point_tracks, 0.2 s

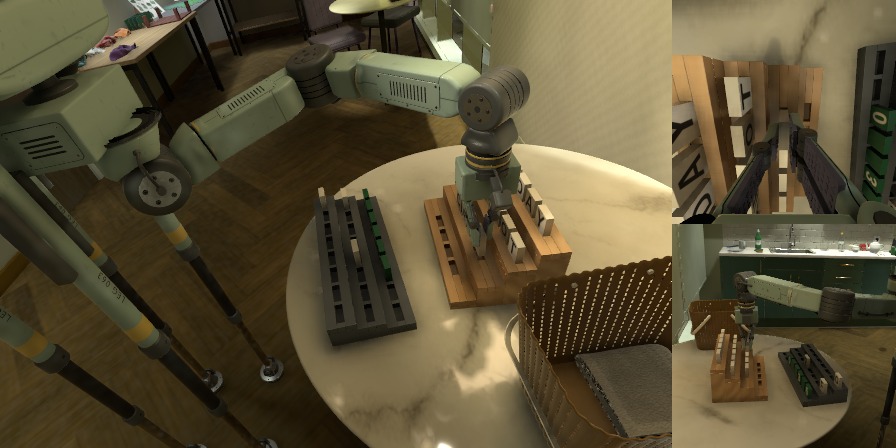R 257 12 649, 19 73 65, -98 13 14, 11. Base. Camera 1346, -19 -73 -65
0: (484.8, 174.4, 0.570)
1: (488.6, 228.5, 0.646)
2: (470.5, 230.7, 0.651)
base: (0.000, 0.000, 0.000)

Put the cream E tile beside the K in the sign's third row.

0: (484.4, 178.2, 0.575)
1: (485.1, 231.9, 0.652)
2: (473.4, 233.3, 0.655)
